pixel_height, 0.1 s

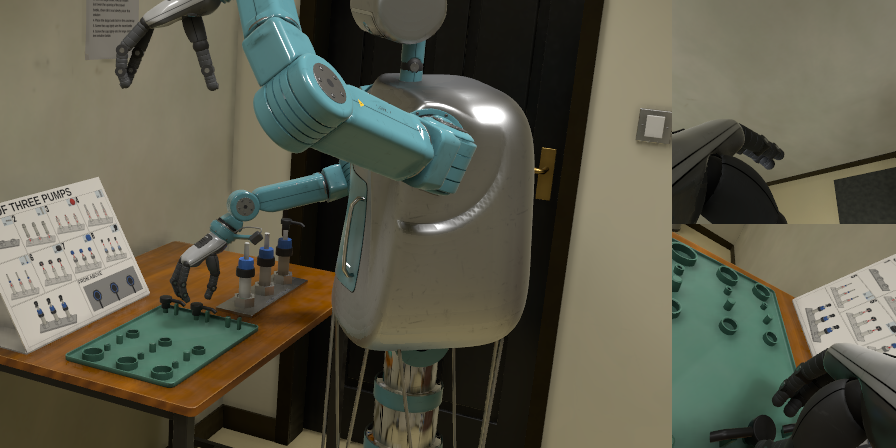R -258 698 1926, -1 100 0, -89 0 -45, 35, tips 15 22 124, 21 71 126, 4 72 126. L -221 156 1294, 0 100 0, 99 0 11, 96, tips 15 12 123, 21 -106 124, 4 -106 125. Base. Camera 761, 2 26 97, 100 -7 0

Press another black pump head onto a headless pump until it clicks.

R196299051500500500501t500500500i500500500m500500500 L168079605 B500500500
